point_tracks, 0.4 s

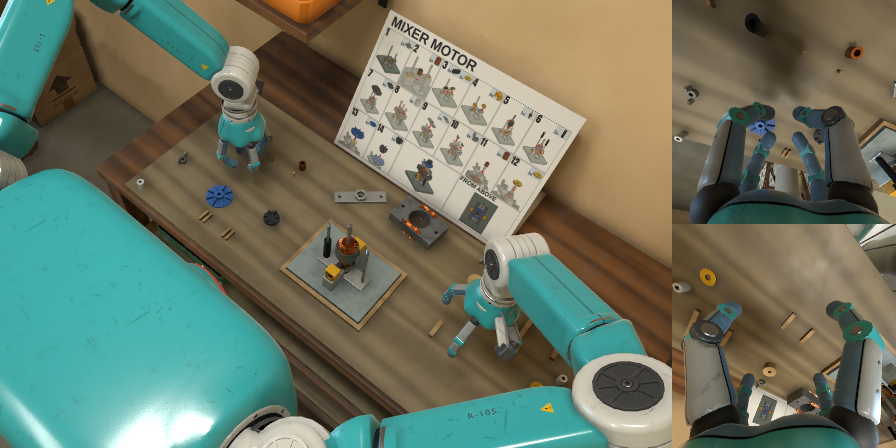R 229 163 999, -5 54 84, -70 -62 35, 114, tips 0 -64 123, 64 0 123, 0 64 123, -64 0 123. L -173 -127 1189, -5 54 84, 87 -39 30, 31, tips 0 22 123, 23 0 123, 0 -22 123, -22 0 123. Base. Camera 1034, 6 -54 -84
0: (497.1, 291.2, 0.898)
1: (510.5, 353.2, 0.975)
2: (445.0, 297.0, 1.023)
3: (0.000, -0.064, 0.123)
4: (0.064, 0.000, 0.123)
5: (0.000, 0.064, 0.123)
6: (-0.064, 0.000, 0.123)
10: (239.5, 113.4, 1.089)
11: (256.8, 151.9, 1.197)
12: (232.5, 161.5, 1.182)
13: (0.000, 0.022, 0.123)
14: (0.023, 0.000, 0.123)
15: (0.000, -0.022, 0.123)
16: (-0.022, 0.000, 0.123)
base: (0.000, 0.000, 0.000)

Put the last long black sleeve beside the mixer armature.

0: (497.3, 291.4, 0.899)
1: (510.8, 353.5, 0.976)
2: (445.2, 297.1, 1.023)
4: (0.064, 0.000, 0.124)
6: (-0.063, 0.000, 0.123)
10: (237.9, 81.0, 1.134)
11: (256.0, 124.4, 1.238)
12: (230.2, 126.2, 1.232)
16: (-0.023, 0.000, 0.123)
